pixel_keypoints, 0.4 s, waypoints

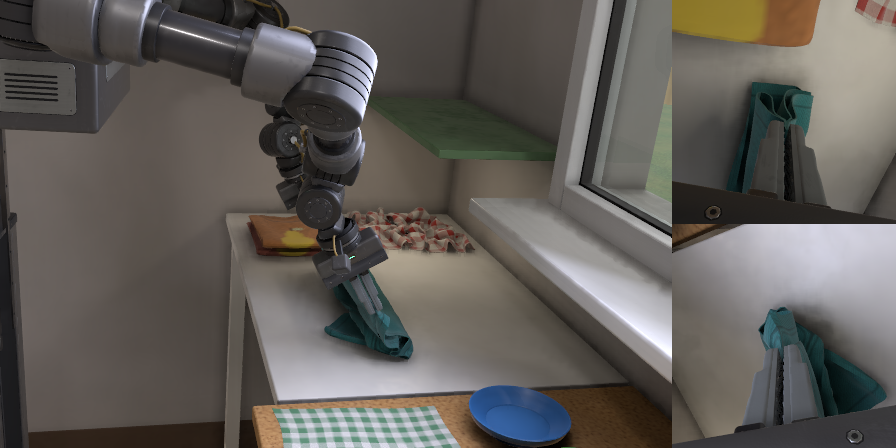R 61 134 1297, 41 82 39, -89 46 -4, 3. L -26 0 1668, 41 83 39, 89 -46 4, 3. Base. Camera 1386, 8 -94 -32

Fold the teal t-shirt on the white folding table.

R489556501524635501515643502 L448447501478512501471518501
